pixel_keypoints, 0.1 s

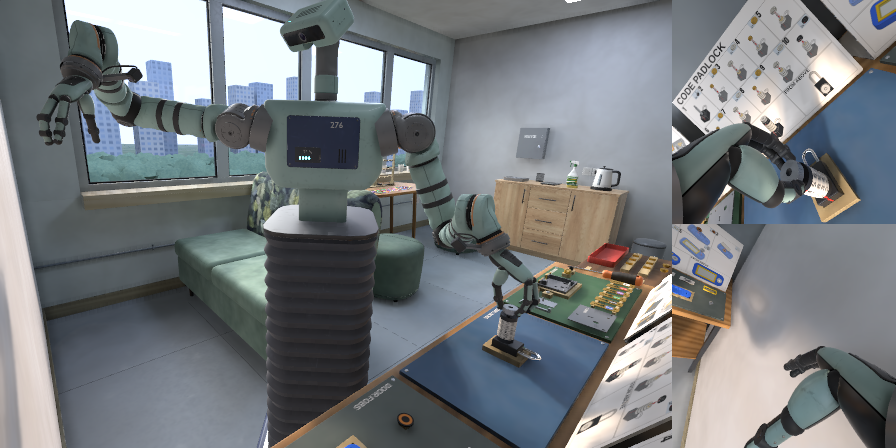R -472 -156 627, -3 97 25, -3 25 -97, 81, tips 13 -10 103, 18 89 104, 3 90 105. L 349 167 687, -3 97 25, -76 -18 62, 21, tips 13 -22 104, 20 -55 105, 5 -56 105. Base. Camera 421, 4 -97 -25

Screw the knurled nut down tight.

R231265500 L683538502667618499677627503t501486496i499508498m500505499 B500500500
